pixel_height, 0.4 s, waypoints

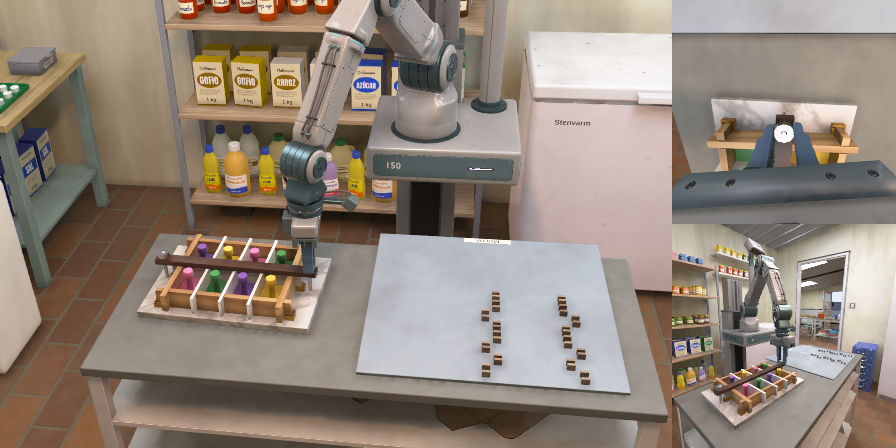R -81 925 1314, 0 100 0, -5 0 -100, 22. Base. Camera 1009, -2 54 84, 100 3 0

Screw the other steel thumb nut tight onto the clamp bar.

R308262083500606500479
